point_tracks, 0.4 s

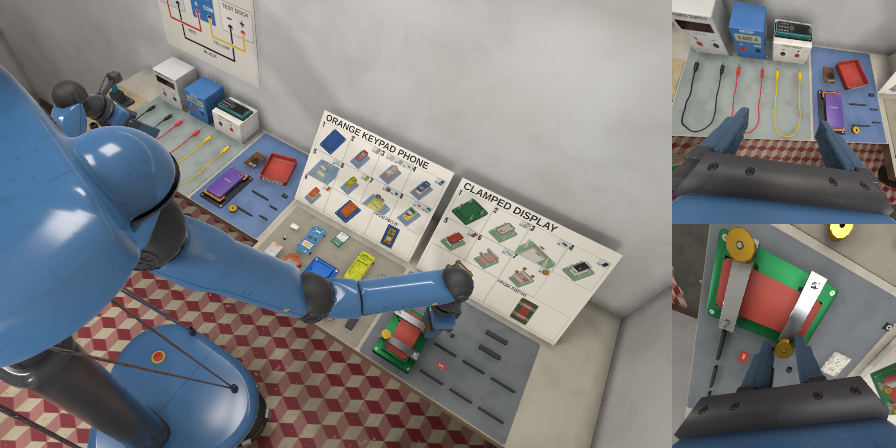R 241 264 1104, -8 60 80, -3 -80 60, 32. L -552 -285 1221, 35 7 94, 77 54 -33, 94. Base. Camera 1879, 8 -60 -80
0: (441.5, 304.8, 1.008)
1: (430.2, 335.1, 1.088)
2: (427.0, 316.2, 1.119)
10: (105.9, 109.4, 1.109)
11: (154.3, 132.3, 1.202)
12: (129.2, 113.8, 1.240)
base: (0.000, 0.000, 0.000)

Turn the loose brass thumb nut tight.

0: (441.6, 305.0, 1.008)
1: (437.7, 331.3, 1.096)
2: (420.0, 320.1, 1.111)
10: (105.9, 109.4, 1.109)
11: (154.2, 132.3, 1.203)
12: (129.1, 113.8, 1.240)
